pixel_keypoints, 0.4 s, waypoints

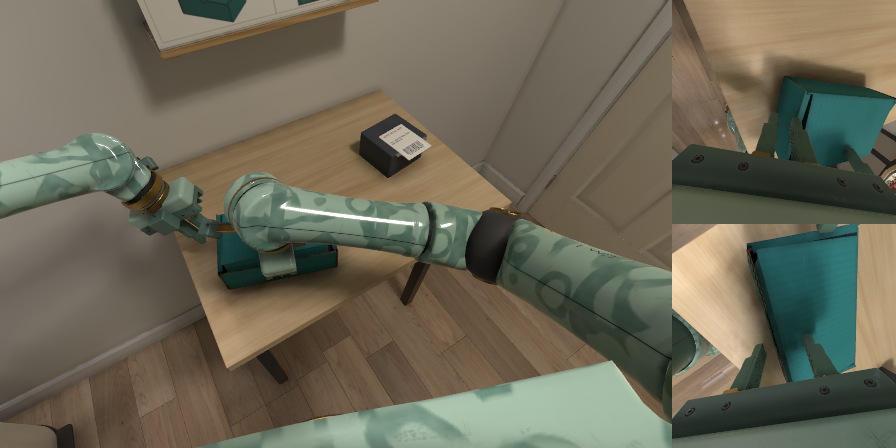R -98 52 578, -6 32 94, -21 -93 30, 52. L -248 19 623, 39 50 77, 90 -38 -21, 18. Base. Head -10 55. Camera 597, 0 -57 -82

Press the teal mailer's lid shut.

R435509504448569501441516501 L324469520378517518364526515 B500500500 E500500
